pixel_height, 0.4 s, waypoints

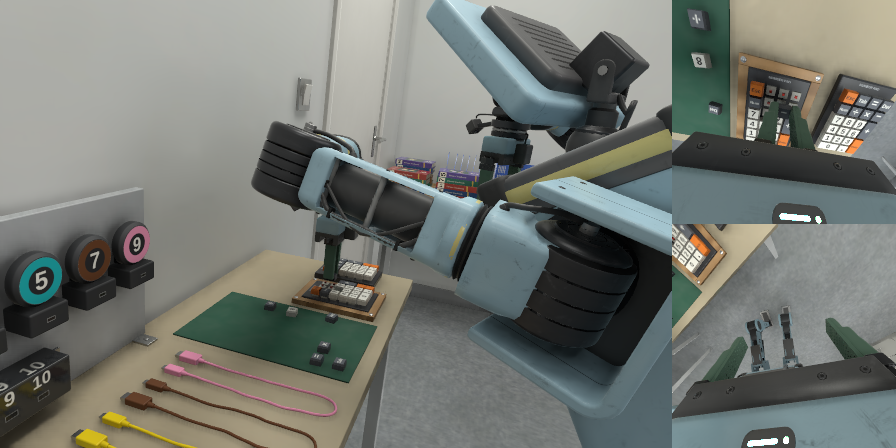R 331 165 887, 0 100 0, 68 0 73, 110. L 25 347 891, 0 100 -1, 30 1 95, 17. Base. Camera 398, 3 27 96, 99 -10 0

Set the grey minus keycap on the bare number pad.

R495199233 L333269048501500500483
